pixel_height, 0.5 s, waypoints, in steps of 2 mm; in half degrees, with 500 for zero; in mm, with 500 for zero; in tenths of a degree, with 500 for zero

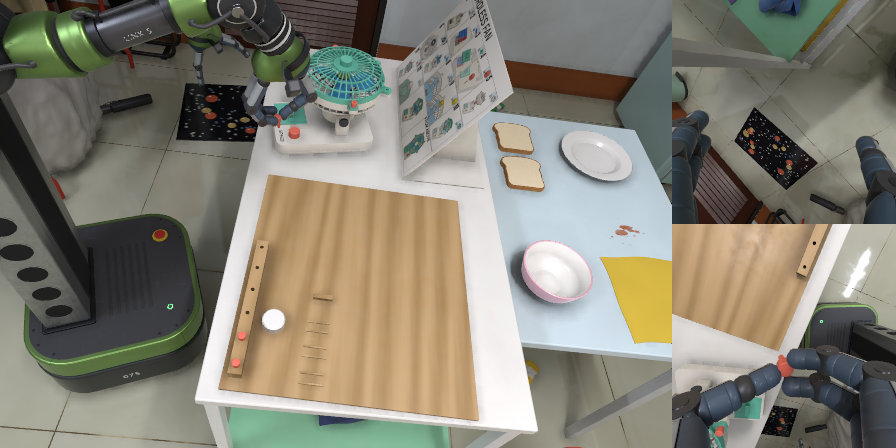R -37 545 640, -3 100 -4, -92 -4 -38, 2, tips 0 -11 129, 12 11 131, -12 5 129. L -227 828 1181, 32 92 22, -76 39 -52, 126, tips 0 75 145, 12 -74 147, -12 -74 147. Base. Camera 1578, 9 79 61, 99 -11 0

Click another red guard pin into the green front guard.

R295053511498444505498t500503498i500493496m500500500 L221065375500500500500i500500500m500500500 B500500500
